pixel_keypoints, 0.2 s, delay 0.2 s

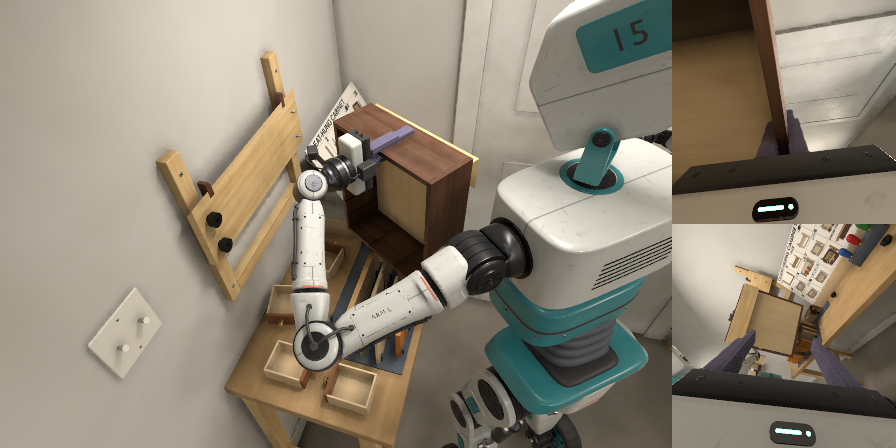R 615 -190 1145, -97 23 7, 19 56 81, 104. L 155 -194 943, 80 -48 36, -11 -70 -70, 12. Base. Camera 1040, -11 -70 -70

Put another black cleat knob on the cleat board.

R772377500733368499722416499 L527401497569360501570371492 B500500508
